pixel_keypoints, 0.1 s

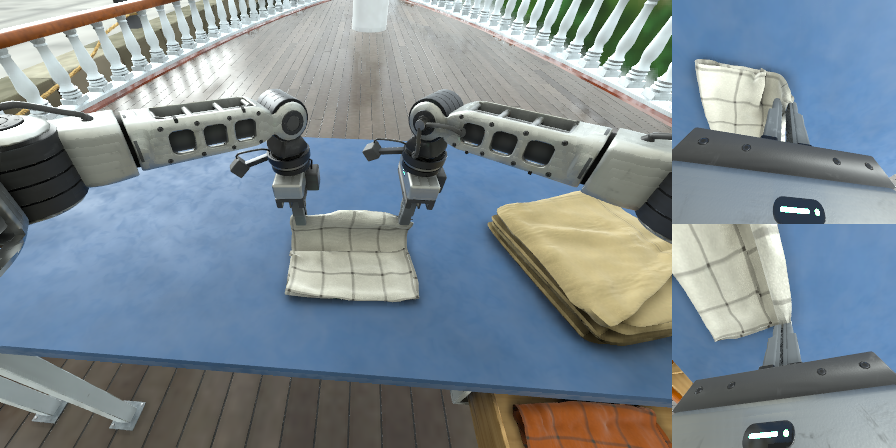R 136 -14 569, -5 69 72, 4 -72 69, 1. L -69 -15 572, 5 70 72, 4 -72 69, 8. Base. Head 2 45. Camera 1268, 0 -71 -71

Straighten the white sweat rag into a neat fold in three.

R585419469569501475568492468 L454417470464488470463500477 B500500500
